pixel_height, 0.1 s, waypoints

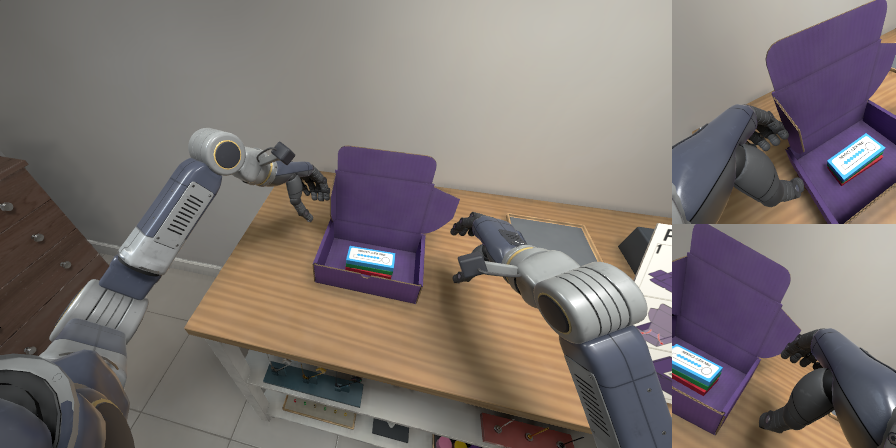R 224 409 347, -17 90 39, 17 -36 92, 77, tips 15 1 125, 21 91 126, 4 94 125, -12 95 122, -27 93 108. L -43 412 483, 40 91 -12, -43 7 -90, 54, tips 15 -13 124, 21 -83 125, 4 -82 125, -13 -81 122, -28 -83 109. Base. Head 12 44. Camera 575, 0 70 72, 100 0 0

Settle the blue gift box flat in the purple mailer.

R471247170492500505494t500504499i500497500m500497500r500494500l500496501 L312217157507505503502t500504500i500498500m500497500r500497500l500496500 B500501500
